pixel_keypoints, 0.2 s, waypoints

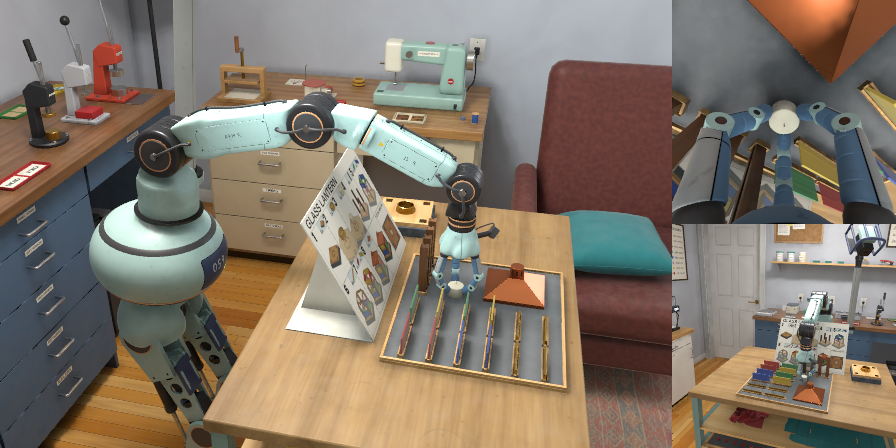R 273 137 1608, 0 88 48, -9 48 -88, 31, tips 0 -23 147, 21 12 147, -20 12 147. Base. Camera 1780, 0 -88 -48

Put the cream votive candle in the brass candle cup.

R622519499617580495619594503t500505498i495497498m507496497
